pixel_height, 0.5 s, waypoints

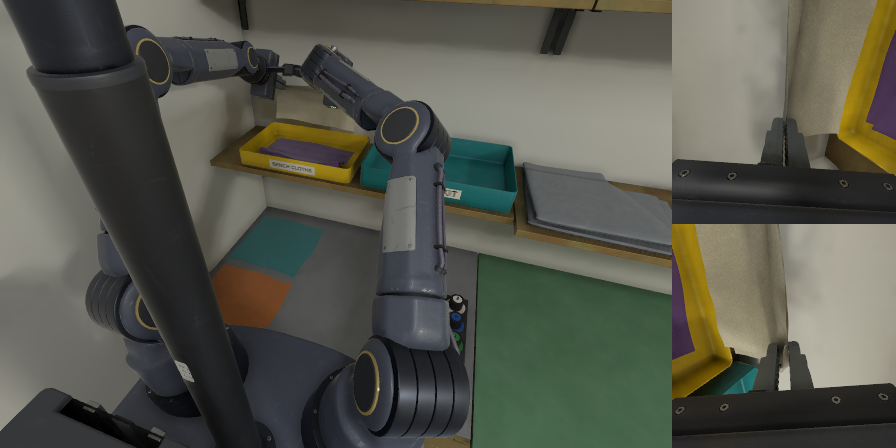R 35 304 949, 29 49 82, 16 -87 46, 10. L -152 303 1012, 28 48 83, -16 88 -46, 2. Base. Camera 819, 1 62 78, 100 -1 0

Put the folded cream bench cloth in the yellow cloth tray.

R347113457496499502495 L283104459494500501498
